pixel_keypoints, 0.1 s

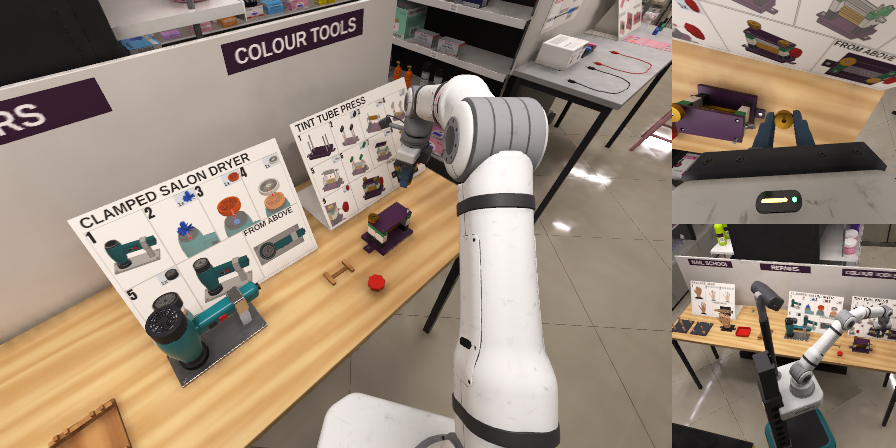R 195 -123 878, 0 68 74, 52 -63 58, 25. Base. Camera 669, 0 -68 -74

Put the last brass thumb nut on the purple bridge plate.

R578383472570446476570434473 B500500500
